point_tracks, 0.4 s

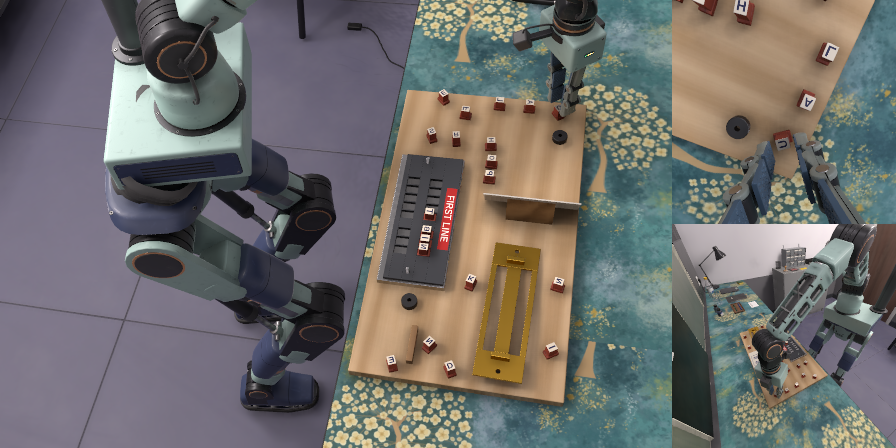R 387 -216 1525, 12 53 84, -43 -73 52, 24. Camera 1270, -11 -53 -84
0: (568.5, 48.2, 1.425)
1: (568.6, 105.5, 1.514)
2: (554.0, 88.4, 1.537)

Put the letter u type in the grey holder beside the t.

0: (568.0, 53.0, 1.434)
1: (565.7, 106.8, 1.527)
2: (556.0, 95.5, 1.542)
